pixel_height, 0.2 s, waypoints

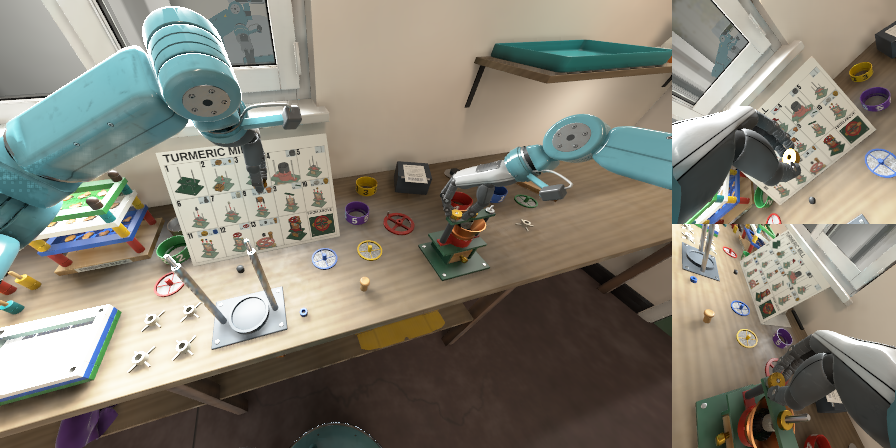R 283 349 390, 0 100 0, -81 0 59, 17, tips 15 29 124, 24 60 126, 7 61 125. L -146 241 360, 0 100 1, 26 1 -97, 19, tips 15 -28 125, 23 -62 125, 6 -62 126. Base. Head 0 45. Camera 524, 0 71 71, 100 0 0

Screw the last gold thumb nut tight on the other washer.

R456211175500524500485t503527490i497487495m499487494 L258179283500500500485t500492498i500503499m500504499 B500500500
